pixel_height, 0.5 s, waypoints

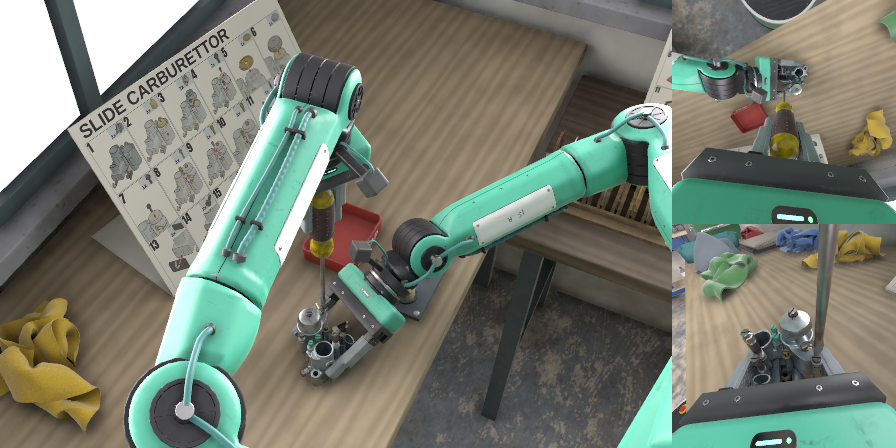R -33 1033 647, -72 47 -51, -58 1 82, 75. L -26 796 695, -2 100 3, -88 0 -48, 31. Base. Camera 1053, -1 76 65, 100 1 0

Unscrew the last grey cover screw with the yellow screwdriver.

R317348020500500500490 L320216255500554500469 B500500500
